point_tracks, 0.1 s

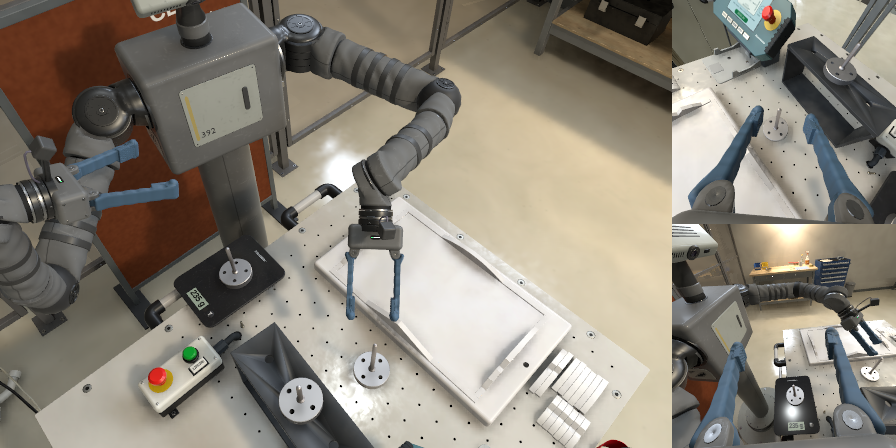R -309 -92 844, 73 -32 60, 67 54 -51, 124. L 68 163 946, -3 100 4, -100 -3 3, 64. Camera 1937, 0 -60 -80
0: (74.8, 188.3, 0.771)
1: (129.8, 147.9, 0.881)
2: (171.1, 189.8, 0.807)
10: (373.6, 246.2, 0.942)
11: (348.9, 309.3, 0.947)
12: (394.0, 311.0, 0.945)

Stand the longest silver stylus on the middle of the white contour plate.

0: (74.7, 188.4, 0.771)
1: (129.8, 148.0, 0.881)
2: (171.1, 189.9, 0.807)
10: (377.2, 250.5, 0.954)
11: (353.4, 313.0, 0.960)
12: (397.9, 314.2, 0.958)
